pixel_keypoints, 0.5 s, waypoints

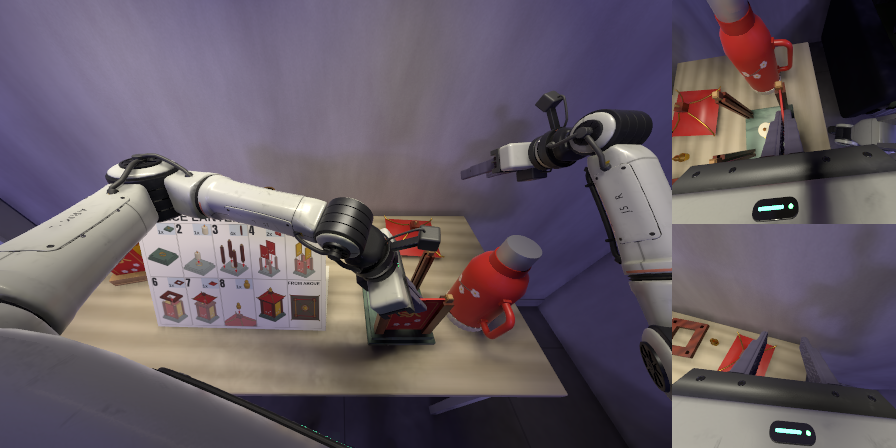R 371 -132 584, -9 0 100, 99 -9 9, 60. L 158 154 433, 57 58 59, 1 71 -70, 3. Base. Camera 585, 0 -70 -71

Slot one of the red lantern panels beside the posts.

R682404500626425500655422500 L553580513580626516578613506 B500500500
